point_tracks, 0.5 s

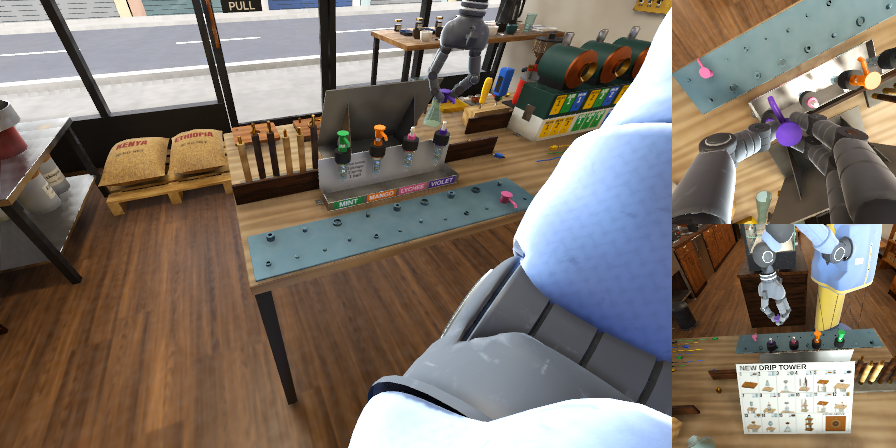R 302 -356 823, -8 74 66, -98 -18 9, 7, tips 0 -14 174, 15 16 177, -15 15 177. Base. Camera 1374, 0 -75 -66
0: (461.4, 42.4, 0.743)
1: (450.9, 93.3, 0.822)
2: (440.7, 91.9, 0.824)
3: (0.000, -0.014, 0.174)
4: (0.015, 0.016, 0.177)
5: (-0.015, 0.015, 0.177)
base: (0.000, 0.000, 0.000)

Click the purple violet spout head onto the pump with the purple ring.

0: (466.9, 49.6, 0.782)
1: (455.4, 97.2, 0.862)
2: (448.3, 96.3, 0.864)
3: (0.000, 0.014, 0.159)
4: (0.015, -0.007, 0.167)
5: (-0.015, -0.008, 0.166)
